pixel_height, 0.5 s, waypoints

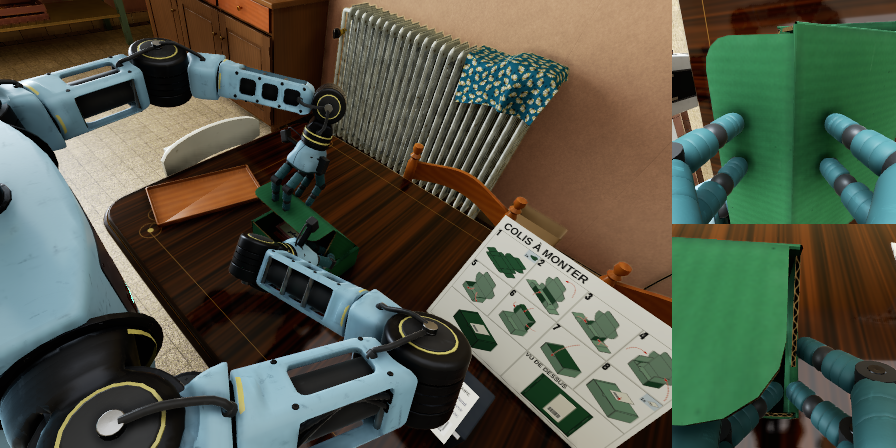R 41 602 459, 53 66 53, 74 -5 -67, 6, tips 19 -7 131, 19 15 131, -19 9 131, -19 -9 131. L -29 527 568, -26 93 -25, 66 36 66, 56, tips 19 36 131, 19 -36 131, -19 -36 131, -19 36 131. Base. Camera 715, 9 72 69, 99 -13 0

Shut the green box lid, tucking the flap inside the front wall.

R321281107493494533520t499485500i500506499m500511500r500488500 L292199184504500495501t500501500i500500500m500499500r500500500 B500500500
